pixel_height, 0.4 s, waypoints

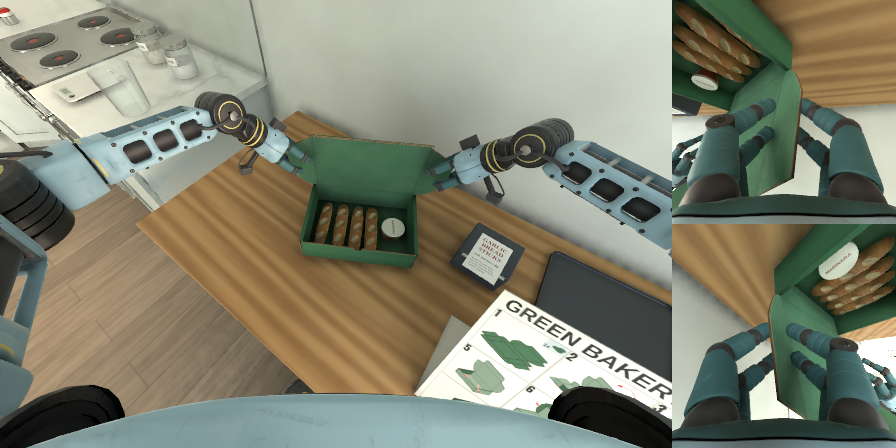R 239 459 447, -41 79 45, -79 -6 -61, 11, tips 19 -18 131, 19 10 129, -19 15 130, -19 -11 129. L -90 459 498, 52 79 31, -58 6 81, 20, tips 19 20 132, 19 -16 131, -19 -19 132, -19 16 131. Base. Head 0 56. Camera 642, 0 83 56, 100 0 0

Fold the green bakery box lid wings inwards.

R429179181494563512489t500505499i500499500m500493498r500501500 L304166180491438490486t500496499i500500500m500501500r500501500 B500500500
